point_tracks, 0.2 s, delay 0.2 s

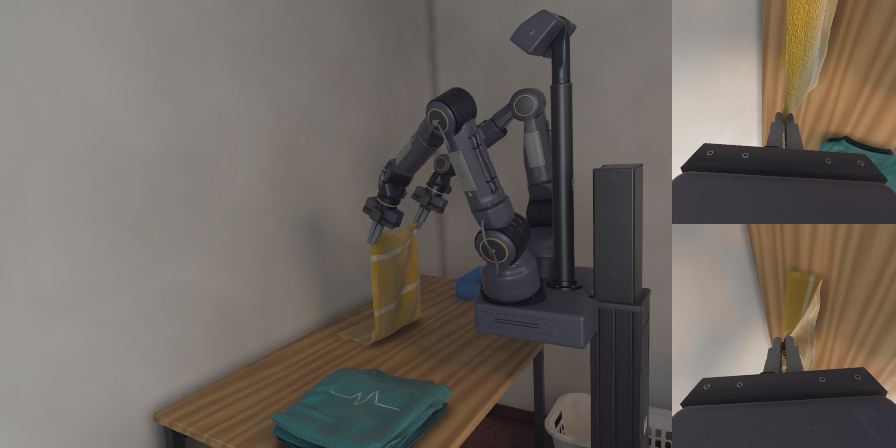R 277 2 1797, -40 87 27, 74 49 -47, 5. L 109 48 1579, -30 86 42, 74 49 -47, 3. Base. Camera 1404, -8 -99 -15
0: (431.9, 192.3, 1.764)
1: (412.9, 221.7, 1.803)
2: (418.9, 225.4, 1.791)
10: (385.1, 204.3, 1.529)
11: (374.3, 241.0, 1.573)
12: (368.5, 237.2, 1.584)
base: (0.000, 0.000, 0.000)

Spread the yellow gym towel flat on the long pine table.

0: (424.1, 192.3, 1.782)
1: (405.3, 221.3, 1.821)
2: (411.6, 225.1, 1.809)
10: (376.4, 204.4, 1.547)
11: (365.8, 240.6, 1.591)
12: (360.6, 237.2, 1.601)
base: (-0.025, 0.000, 0.000)
